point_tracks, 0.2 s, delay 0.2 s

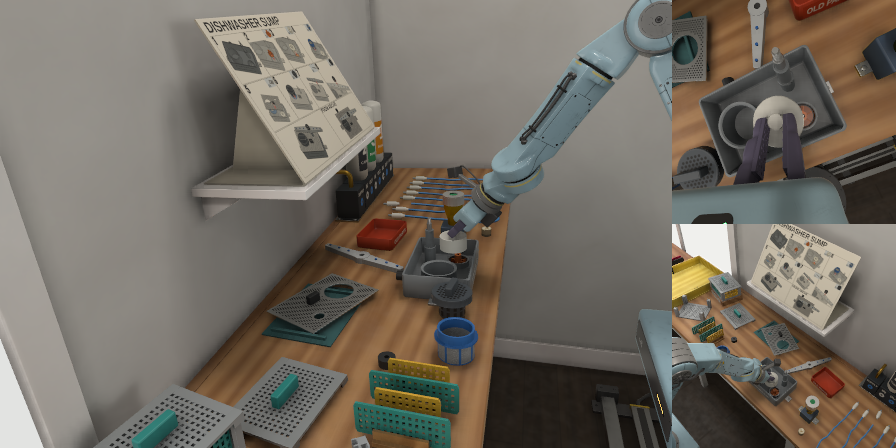R 267 9 1141, -46 61 64, 56 -36 75, 16. Camera 572, -9 -92 -37
0: (492.3, 191.8, 1.064)
1: (453.3, 230.3, 1.127)
2: (459.6, 224.2, 1.155)

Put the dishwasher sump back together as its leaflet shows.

0: (496.4, 195.6, 1.094)
1: (458.8, 232.3, 1.160)
2: (463.6, 227.6, 1.182)
